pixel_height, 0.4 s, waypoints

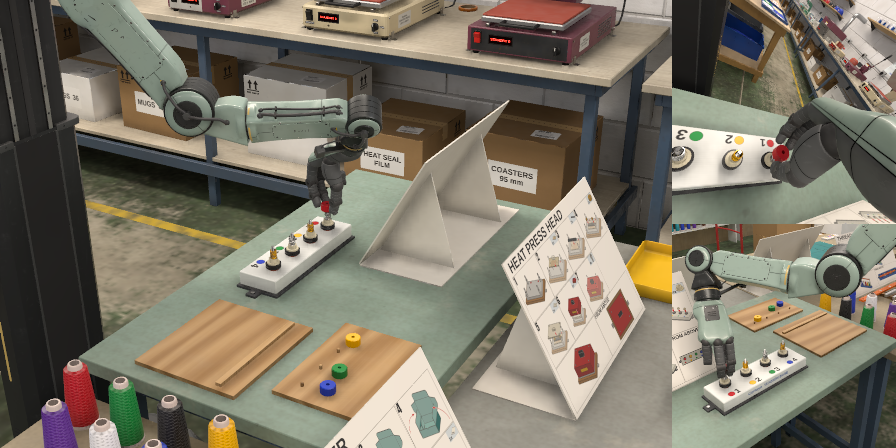R -35 889 1947, 0 100 0, -50 0 86, 31, tips 19 31 148, 31 81 150, 8 81 150, -13 48 79. Base. Camera 988, -1 43 90, 100 2 0

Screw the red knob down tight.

R327202099500502500489t500505501i500493500m500493500r500500500 B500500500
